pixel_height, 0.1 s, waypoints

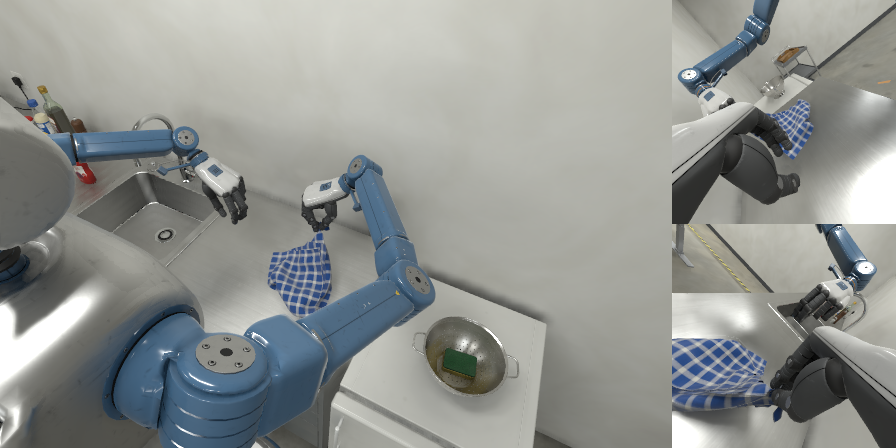R -38 928 886, -9 100 2, -99 -9 11, 0, tips 21 48 175, 33 65 176, 8 66 177, -15 61 80, -31 59 72. L -334 917 916, 14 98 -10, -84 17 52, 43, tips 21 -34 177, 34 -99 178, 9 -99 178, -14 -57 94, -30 -56 84. Camera 1149, 2 72 69, 100 -3 0

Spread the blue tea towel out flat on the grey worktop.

R316218259501507504501t503528489i496489495m498488493r500501500l501500501 L228213238492490499516t500508500i500491500m500491500r500500499l500499499
